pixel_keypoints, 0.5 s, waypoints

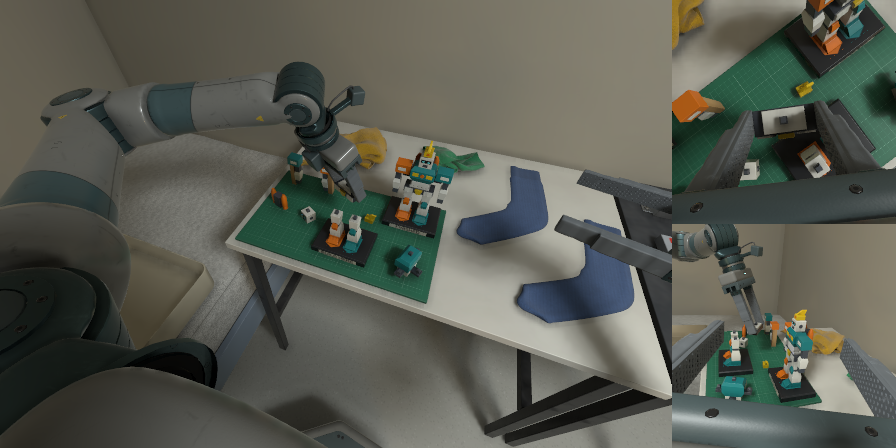R 359 -34 447, -76 -44 48, 65 -54 53, 128. L 28 -83 671, 31 41 85, 63 58 -51, 65. Camera 572, 0 -66 -75

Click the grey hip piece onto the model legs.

R846519500 L501427382526476435491461399
